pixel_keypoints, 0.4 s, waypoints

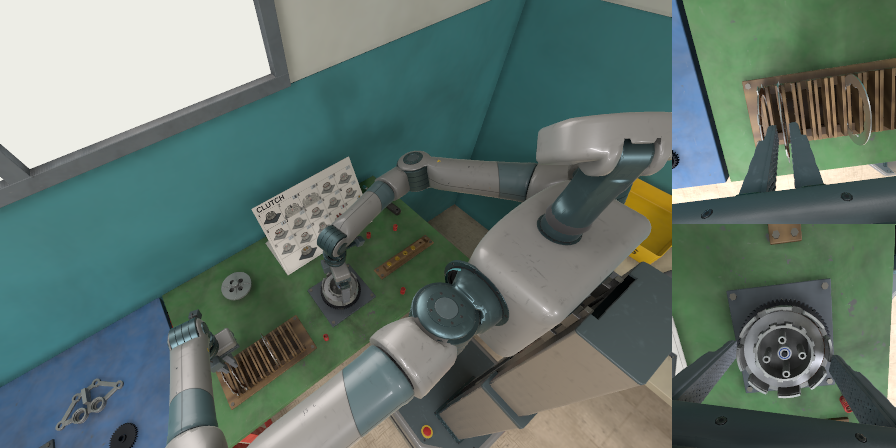R 12 201 1066, 8 59 80, 34 74 -58, 122. L -307 408 894, 7 60 80, 82 -49 30, 16. Base. Camera 1065, -8 -60 -80

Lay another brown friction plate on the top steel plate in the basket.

R500560500496561500510613500 L377694503399703503388716503 B500500500
